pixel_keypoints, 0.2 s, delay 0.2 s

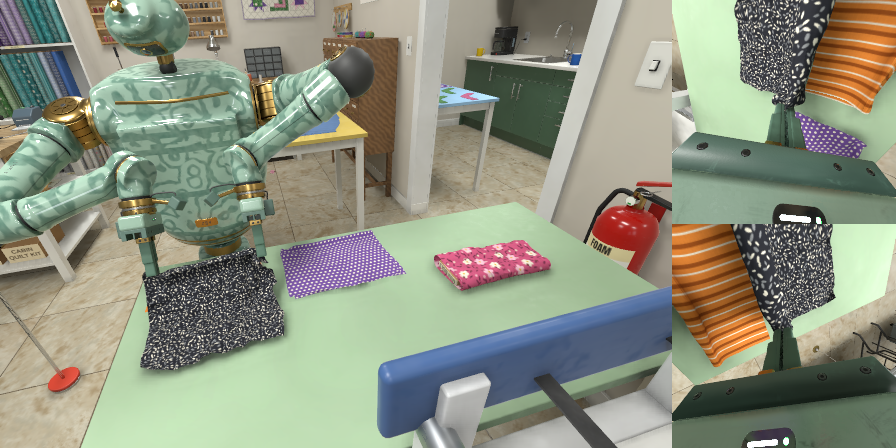R -393 98 708, 15 98 11, 19 8 -98, 2. L -170 62 752, 15 98 11, -20 -7 98, 2. Base. Camera 1338, -5 -86 -51

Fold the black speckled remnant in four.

R304485497319565501314570492 L415461500425537504425540496 B500500500
